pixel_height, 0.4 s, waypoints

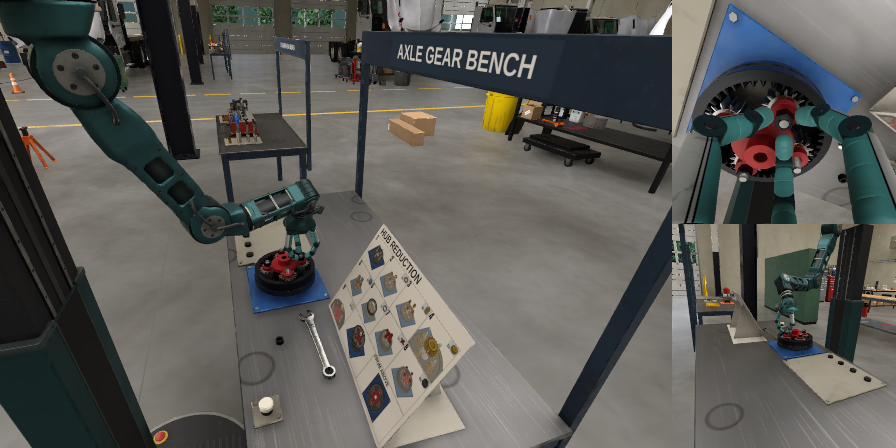R -99 610 906, 1 100 0, 34 -1 -94, 26, tips 0 -21 152, 19 11 153, -18 10 152. Base. Camera 708, 1 49 87, 100 -2 0

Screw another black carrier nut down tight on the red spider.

R300252099501389499501t500500500i500500500m499500500 B500500500
